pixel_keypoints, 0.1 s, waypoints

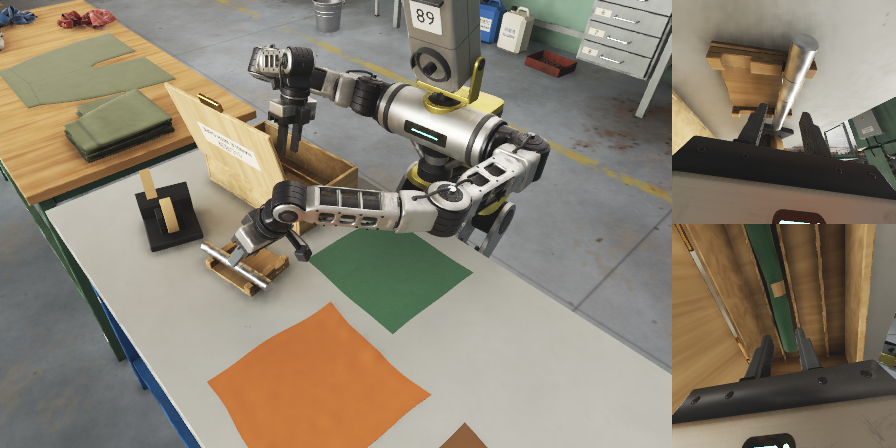R -117 -185 1193, -16 85 51, 67 -28 69, 31. L -190 64 1010, -51 50 70, -61 37 -70, 46. Base. Camera 780, 0 -76 -66

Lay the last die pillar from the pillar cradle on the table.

R457314500444389500459383500 L430506507395558506418538506 B500500500
